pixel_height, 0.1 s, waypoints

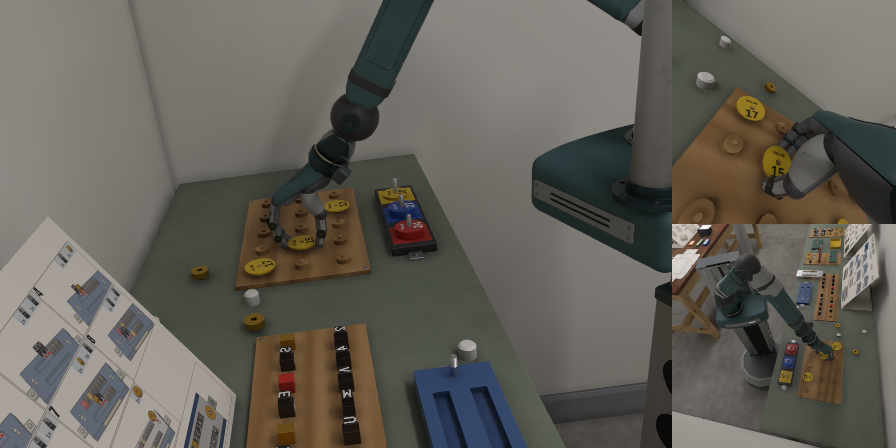R -116 484 986, 0 100 0, -97 0 24, 45, tips 15 15 124, 21 76 125, 4 74 125. Base. Camera 508, -5 42 90, 99 11 0

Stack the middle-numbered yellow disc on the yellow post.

R300236027500500500484t500512498i499493499m500497499
